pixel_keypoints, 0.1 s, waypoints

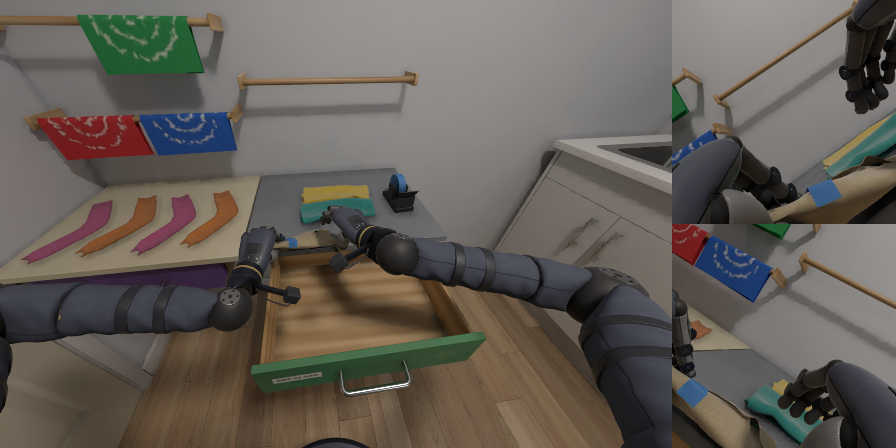R -15 26 578, -38 34 86, -34 -92 22, 58, tips 15 10 125, 21 83 125, 4 83 125, -13 84 122, -27 86 109. L -151 48 585, 7 3 100, -2 100 -3, 5, tips 17 -32 126, 25 -55 127, 4 -50 126, -12 -48 120, -27 -49 109. Base. Head 0 39. Camera 1257, 0 -78 -63

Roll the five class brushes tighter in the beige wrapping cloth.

R509488514496537512487491516t500500500i500500500m500500500r500500500 L421532505441532504442523504t500473490i495518493m500507496r500500501l500499500 B499500500 E496499
